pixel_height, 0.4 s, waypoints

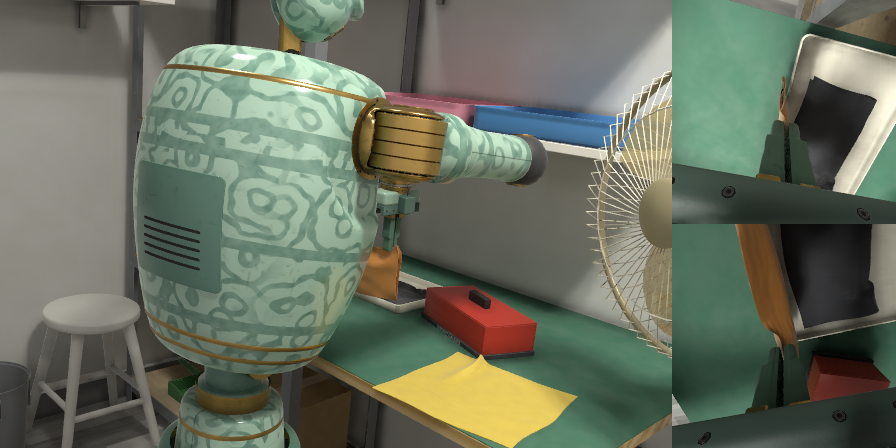R 145 372 1470, 0 100 0, 73 0 68, 3. L 14 373 1607, 0 100 -1, 73 0 68, 2. Base. Camera 519, 2 22 97, 100 -8 0

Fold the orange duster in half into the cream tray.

R395252125500501500503 L335232125500500500498
